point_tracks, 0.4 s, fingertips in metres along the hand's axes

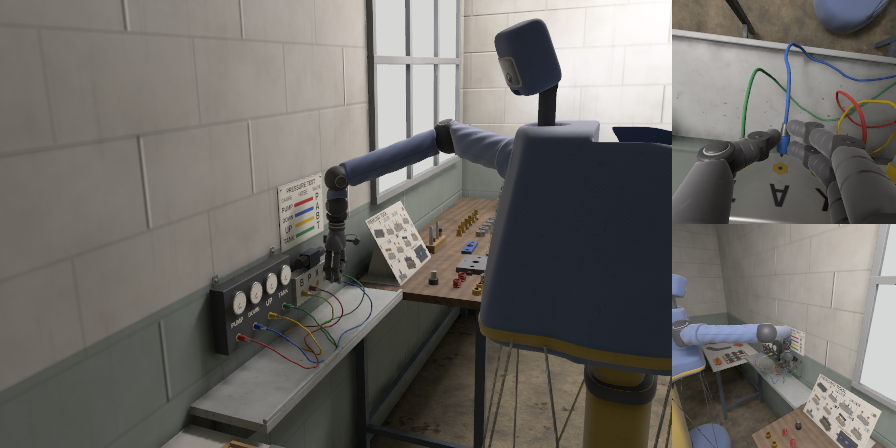R 4 190 2164, 0 97 26, -38 24 -89, 7, tips 0 -15 175, 15 13 178, -15 15 177. Base. Camera 841, -4 -97 -24
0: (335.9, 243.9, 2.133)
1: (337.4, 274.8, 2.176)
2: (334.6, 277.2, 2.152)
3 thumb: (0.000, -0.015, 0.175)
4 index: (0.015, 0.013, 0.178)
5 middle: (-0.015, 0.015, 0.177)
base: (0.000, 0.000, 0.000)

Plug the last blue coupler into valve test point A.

0: (331.9, 243.1, 2.140)
1: (333.1, 274.2, 2.180)
2: (330.9, 276.0, 2.162)
3 thumb: (0.000, 0.016, 0.157)
4 index: (0.015, -0.012, 0.166)
5 middle: (-0.015, -0.010, 0.165)
